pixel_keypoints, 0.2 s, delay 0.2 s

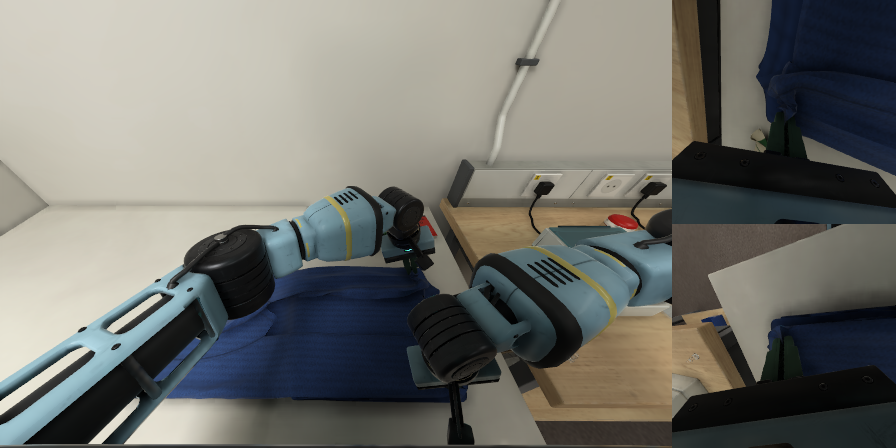R 202 272 390, 35 69 64, -94 27 23, 4. L 192 114 571, 33 69 64, -94 25 22, 2. Base. Head 0 42. Camera 1380, 0 -74 -67

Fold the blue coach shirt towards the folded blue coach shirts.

R612699500620729501609732499 L567519500566567503581563497 B500500500 E499500
